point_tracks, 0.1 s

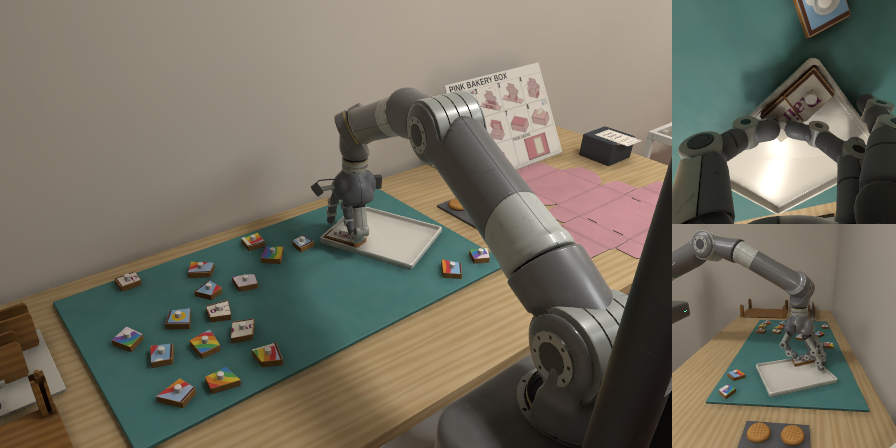R 41 25 1468, -1 85 52, -26 -51 82, 4, tips 0 -17 158, 30 94 176, 0 11 160, -30 99 175. Base. Camera 806, 0 -86 -51
0: (353.3, 189.5, 1.405)
1: (353.4, 235.9, 1.457)
2: (350.5, 230.6, 1.478)
3: (0.000, -0.017, 0.158)
4: (0.030, 0.094, 0.176)
5: (0.000, 0.011, 0.160)
6: (-0.030, 0.099, 0.175)
base: (0.000, 0.000, 0.000)

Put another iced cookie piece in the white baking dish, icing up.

0: (353.5, 189.7, 1.404)
1: (353.1, 235.4, 1.460)
2: (350.7, 231.1, 1.476)
3: (0.000, -0.011, 0.155)
4: (0.030, 0.095, 0.176)
5: (0.000, 0.004, 0.156)
